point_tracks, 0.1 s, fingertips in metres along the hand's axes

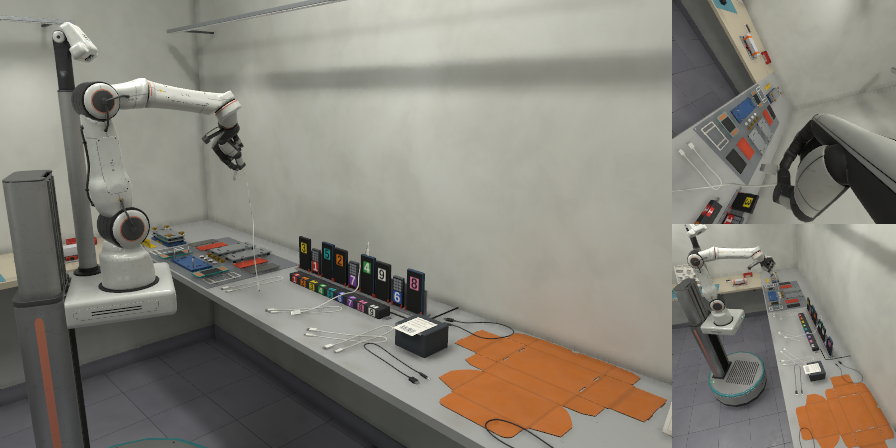R -358 -199 1980, 39 75 53, -65 -18 74, 0, tips 24 56 155, 26 74 157, 10 64 90, -14 61 79, -31 60 72. Base. Camera 1538, -1 -97 -24
0: (220.5, 141.3, 1.916)
1: (238.5, 168.9, 1.972)
2: (235.7, 168.3, 1.987)
3 thumb: (0.024, 0.056, 0.155)
4 index: (0.026, 0.074, 0.157)
5 middle: (0.010, 0.064, 0.090)
6 ring: (-0.014, 0.061, 0.079)
7 little: (-0.031, 0.060, 0.072)
base: (0.000, 0.000, 0.000)

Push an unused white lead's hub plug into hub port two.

0: (223.9, 150.3, 1.925)
1: (241.8, 176.9, 1.986)
2: (239.1, 176.0, 2.000)
3 thumb: (0.025, 0.066, 0.150)
4 index: (0.028, 0.065, 0.152)
